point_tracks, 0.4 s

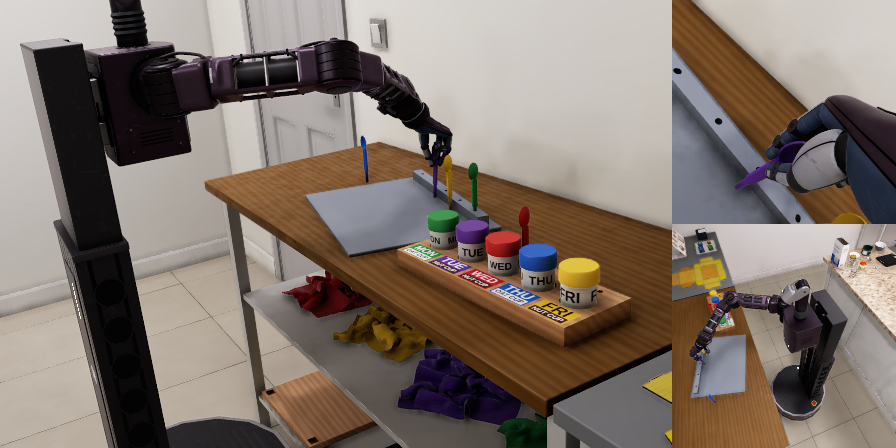R 227 -144 1657, 9 94 34, 88 -24 42, 2, tips 13 33 105, 20 47 106, 6 48 105, -8 34 53, -18 33 48. Base. Camera 549, -9 -94 -34
0: (431.2, 108.8, 1.616)
1: (429.7, 161.3, 1.652)
2: (437.6, 159.4, 1.661)
3: (0.013, 0.033, 0.105)
4: (0.020, 0.047, 0.106)
5: (0.006, 0.048, 0.105)
6: (-0.008, 0.034, 0.053)
7: (-0.018, 0.033, 0.048)
base: (0.000, 0.000, 0.000)

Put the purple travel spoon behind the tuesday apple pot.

0: (421.9, 83.0, 1.558)
1: (421.0, 137.9, 1.595)
2: (428.7, 136.2, 1.602)
3: (0.013, 0.037, 0.104)
4: (0.020, 0.044, 0.106)
5: (0.006, 0.047, 0.105)
